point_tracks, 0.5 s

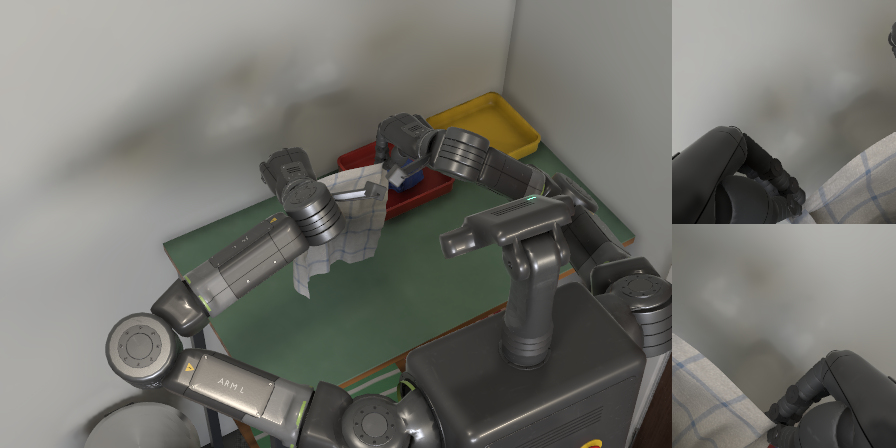R 83 -108 1810, -23 40 89, -49 -84 25, 0, tips 14 41 125, 26 48 125, 8 49 126, -10 42 57, -22 42 51. L -69 -61 1726, -13 28 95, 28 93 -23, 0, tips 16 -43 125, 25 -47 125, 7 -48 126, -10 -43 56, -22 -42 51. Base. Camera 1588, -1 -65 -76
0: (403.8, 125.1, 1.703)
1: (386.7, 164.1, 1.807)
2: (380.8, 154.4, 1.812)
3: (0.014, 0.041, 0.125)
4: (0.026, 0.048, 0.125)
5: (0.008, 0.049, 0.126)
6: (-0.010, 0.042, 0.057)
7: (-0.022, 0.042, 0.051)
10: (299.2, 160.7, 1.612)
11: (293.8, 191.2, 1.723)
12: (290.5, 179.8, 1.728)
13: (0.016, -0.043, 0.125)
14: (0.025, -0.047, 0.125)
15: (0.007, -0.048, 0.126)
16: (-0.010, -0.043, 0.056)
17: (-0.022, -0.042, 0.051)
base: (0.000, 0.000, 0.000)

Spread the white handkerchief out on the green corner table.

0: (407.5, 112.1, 1.684)
1: (392.4, 149.8, 1.791)
2: (386.4, 140.0, 1.795)
3: (0.018, 0.066, 0.114)
4: (0.020, 0.037, 0.120)
5: (0.005, 0.036, 0.119)
6: (-0.010, 0.043, 0.055)
10: (294.1, 163.0, 1.616)
11: (288.9, 193.3, 1.728)
12: (285.6, 182.0, 1.733)
13: (0.017, -0.069, 0.114)
14: (0.020, -0.037, 0.120)
15: (0.004, -0.035, 0.119)
